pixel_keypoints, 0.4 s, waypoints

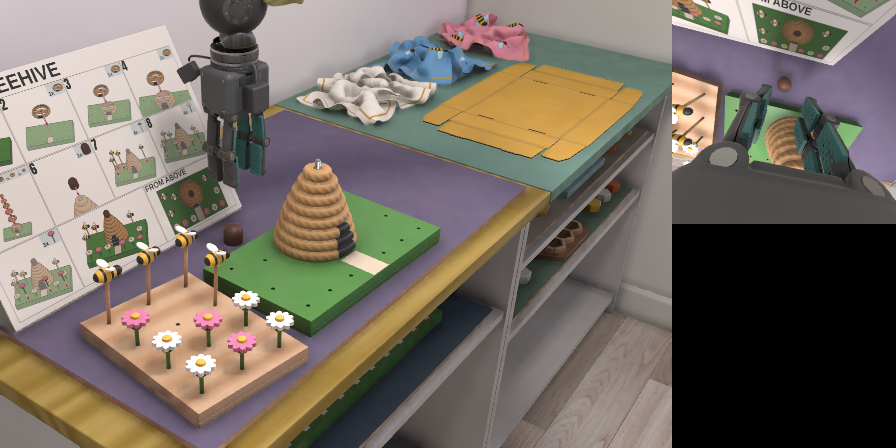R -140 -83 1189, -4 87 49, 63 -36 69, 41. Camera 1414, 5 -87 -49

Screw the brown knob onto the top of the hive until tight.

R395392547382515544410492544
